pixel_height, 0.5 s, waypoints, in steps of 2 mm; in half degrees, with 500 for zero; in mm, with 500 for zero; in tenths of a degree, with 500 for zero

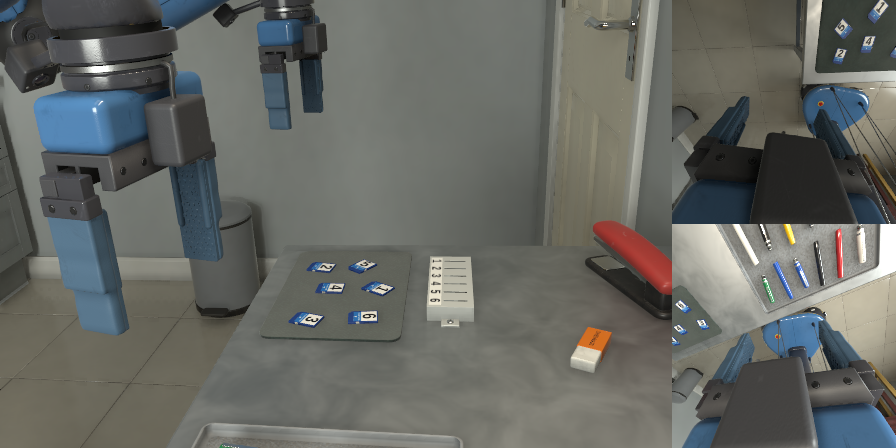R -128 173 380, 0 100 0, -38 0 -92, 94. L -65 172 881, 0 100 0, -38 0 -92, 94. Base. Camera 1130, -2 36 93, 100 7 0

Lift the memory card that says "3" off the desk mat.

R158271478500500500500 L297111478500500500500 B491562472
